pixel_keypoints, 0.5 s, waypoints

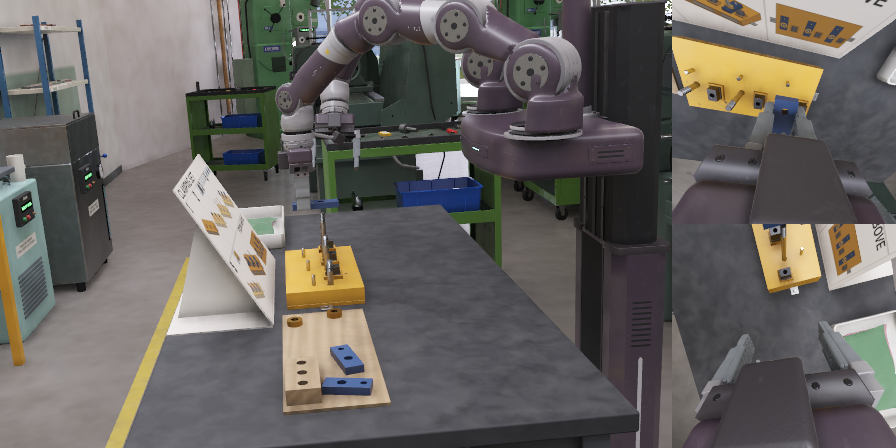R -3 -143 1844, 0 97 -26, -100 0 0, 94. L -70 -45 1652, 7 97 24, -8 -23 97, 30. Base. Camera 506, -6 -97 -24

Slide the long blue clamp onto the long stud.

R498341500 L462390504466469502467475506 B500500500
